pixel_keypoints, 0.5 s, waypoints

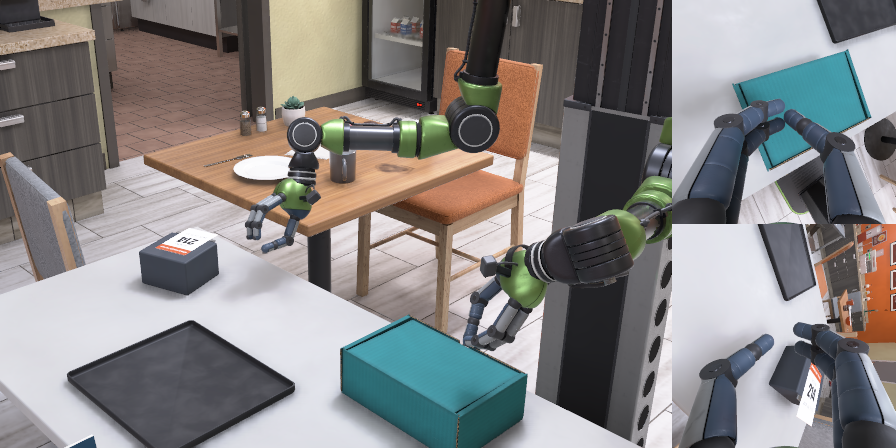R -148 31 1701, -55 73 -40, -55 -68 -48, 21, tips 0 -20 146, 12 18 146, -12 18 146. L 204 164 1253, -54 76 35, -27 -55 79, 0, tips 0 8 146, 12 -8 147, -12 -6 147. Base. Camera 825, -1 -92 -40

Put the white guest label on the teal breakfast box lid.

R430444574404510567397485563t500500500i500500500m500500500 L704610441639676452647694458t500486494i500513495m500512495 B500500500
